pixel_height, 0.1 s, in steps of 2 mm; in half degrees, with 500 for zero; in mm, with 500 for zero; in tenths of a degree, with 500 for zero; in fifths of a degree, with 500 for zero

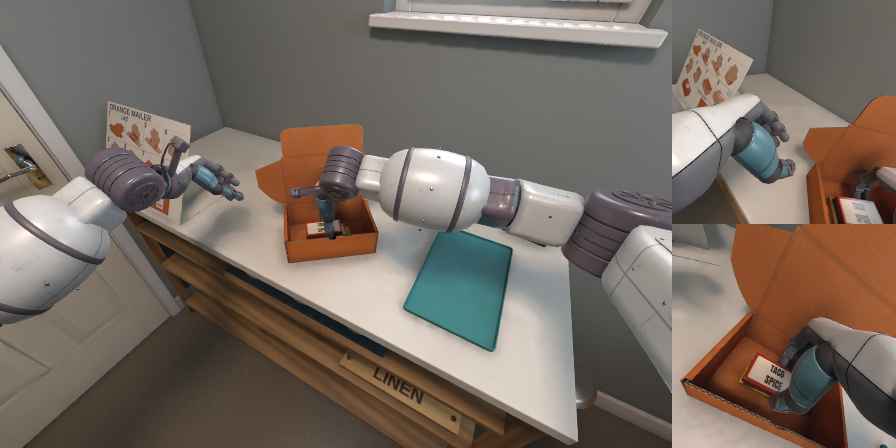R -24 515 586, 0 100 -1, -15 1 99, 49, tips 21 14 153, 30 84 155, 6 85 154. L -257 400 578, 60 72 34, 48 0 -88, 34, tips 21 -31 153, 30 -85 154, 6 -86 154. Base. Head -2 42. Camera 1464, 0 67 75, 100 0 0

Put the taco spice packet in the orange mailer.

R327224469501500500485t501512499i500493499m500497499 L232188533500500500501t500500500i500500500 B500500500
